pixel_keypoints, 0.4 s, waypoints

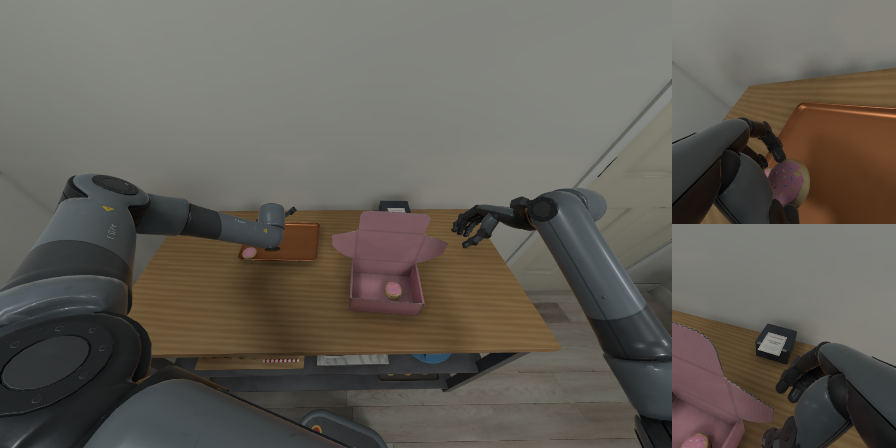R 345 32 608, -47 69 55, 4 -61 79, 40, tips 17 19 124, 26 75 125, 6 75 124, -15 75 121. L -268 68 841, -1 71 70, 85 38 -37, 30, tips 17 -15 108, 27 -78 109, 6 -45 63, -14 -43 56. Base. Head 18 45. Camera 697, 0 -71 -71

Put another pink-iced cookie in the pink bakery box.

R664467499631529493621505504t500500500i500500500m500500500r500500500 L440504385448546395444536400t501494499i499507498m500500500r500500500 B500500500
